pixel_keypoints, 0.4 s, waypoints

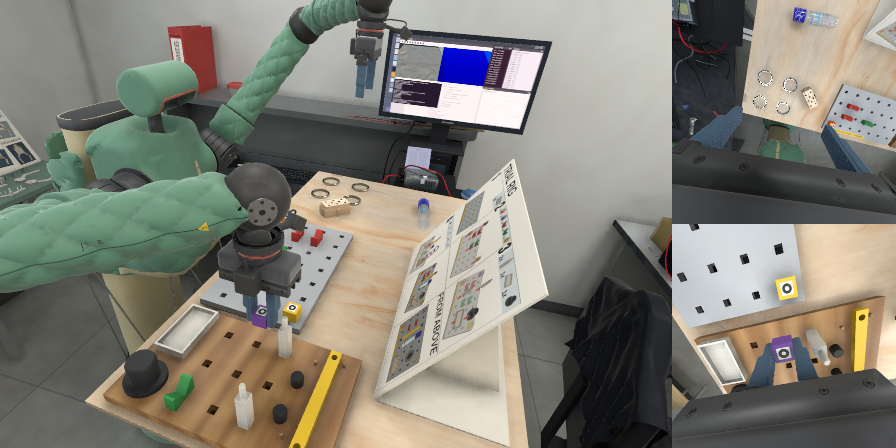R -117 144 571, -7 86 51, 94 22 -24, 25. L 75 -353 938, -7 85 52, -27 49 -83, 110. Base. Camera 1581, 6 -85 -52

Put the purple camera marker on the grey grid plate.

R469473712460551689476558696 L533219500 B500500500
